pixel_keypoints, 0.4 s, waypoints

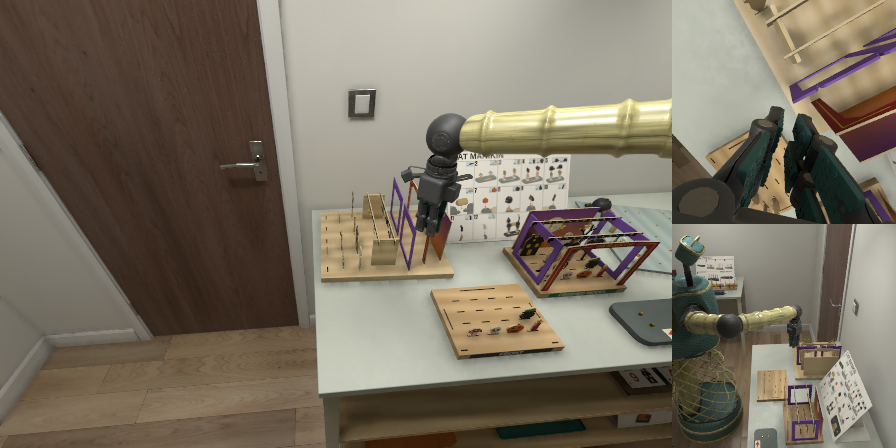R 231 3 749, 1 79 61, 68 -46 57, 13. Base. Camera 674, 0 -79 -61

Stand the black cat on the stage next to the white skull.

R550423583540485582551480569 B500500500
